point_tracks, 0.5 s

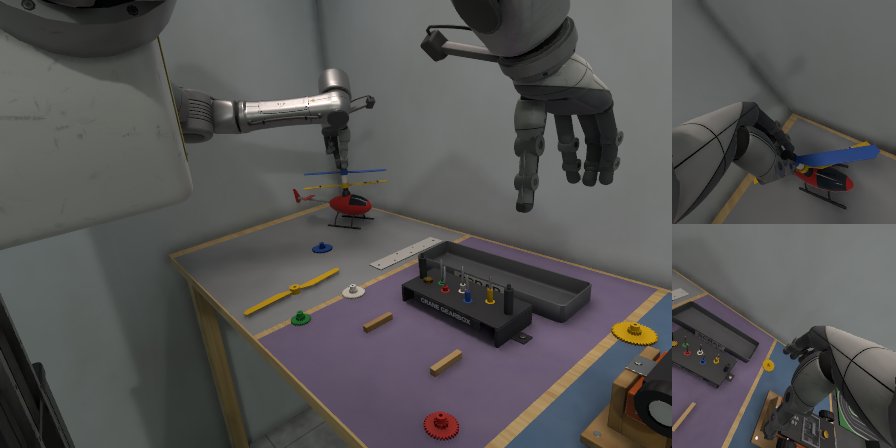R 243 -43 477, 12 93 34, 83 -28 49, 104, tips 9 -10 133, 25 112 135, 7 113 135, -11 113 131. L 19 -168 1182, 12 93 34, 17 32 -93, 10, tips 16 -35 134, 25 -61 135, 6 -62 135, -11 -45 61. Base. Camera 424, -12 -93 -34
0: (557.1, 71.9, 0.437)
1: (516.8, 198.4, 0.447)
2: (580.7, 172.2, 0.507)
3: (0.009, -0.010, 0.133)
4: (0.025, 0.112, 0.135)
5: (0.007, 0.113, 0.135)
6: (-0.011, 0.113, 0.131)
10: (336.6, 118.9, 1.142)
11: (343.0, 163.7, 1.168)
12: (341.0, 161.7, 1.196)
13: (0.016, -0.035, 0.134)
14: (0.025, -0.061, 0.135)
15: (0.006, -0.062, 0.135)
16: (-0.011, -0.045, 0.061)
base: (0.000, 0.000, 0.000)

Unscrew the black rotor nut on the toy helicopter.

0: (558.1, 72.2, 0.437)
1: (517.6, 198.5, 0.447)
2: (581.3, 172.4, 0.508)
10: (337.9, 118.7, 1.141)
11: (346.5, 162.9, 1.173)
12: (338.8, 162.3, 1.191)
13: (0.016, -0.034, 0.134)
14: (0.026, -0.062, 0.135)
15: (0.007, -0.062, 0.134)
16: (-0.011, -0.046, 0.061)
